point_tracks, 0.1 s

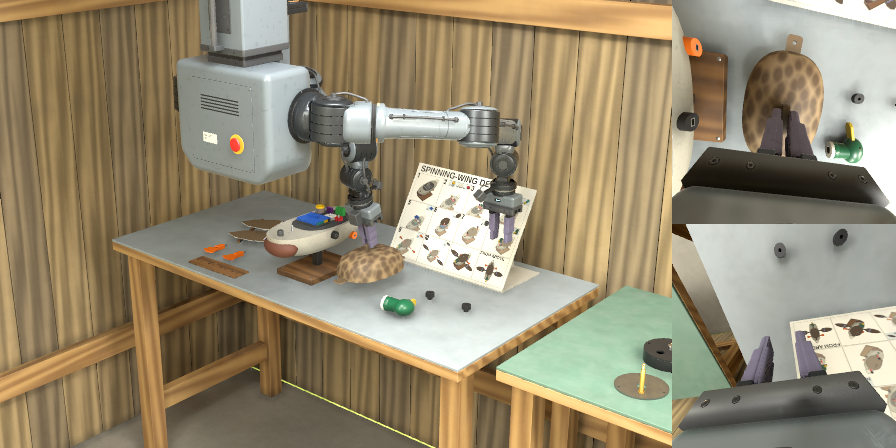R 444 32 2752, 1 94 33, -74 -22 63, 33. L 95 48 2849, 20 84 50, 71 23 -67, 11. Base. Camera 1941, -1 -94 -34
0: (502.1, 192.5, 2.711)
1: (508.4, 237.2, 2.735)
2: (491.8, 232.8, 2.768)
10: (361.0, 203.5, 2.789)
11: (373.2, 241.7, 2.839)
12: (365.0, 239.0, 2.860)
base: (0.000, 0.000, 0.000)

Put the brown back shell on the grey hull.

0: (502.2, 192.4, 2.712)
1: (508.5, 237.1, 2.735)
2: (491.9, 232.7, 2.768)
10: (359.5, 184.8, 2.777)
11: (370.2, 222.9, 2.831)
12: (364.9, 221.3, 2.844)
